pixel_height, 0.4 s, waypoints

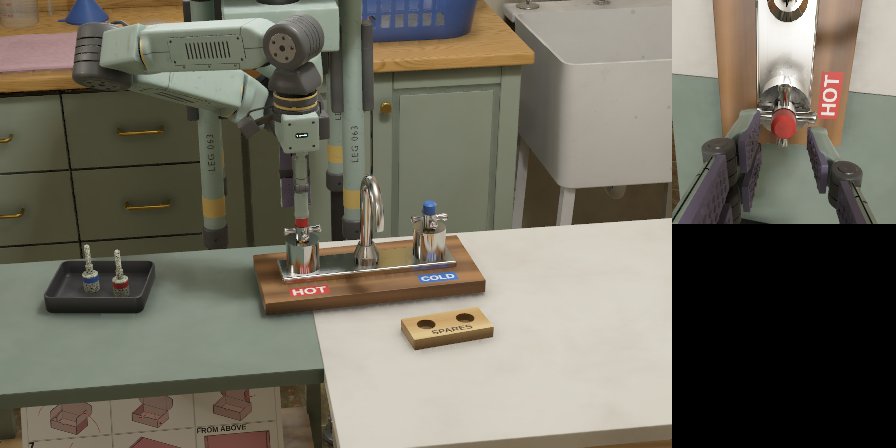R -67 686 1501, 0 100 0, 22 0 -98, 34. Camera 838, -1 44 90, 100 2 0

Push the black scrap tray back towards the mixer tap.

R233196164500445500500
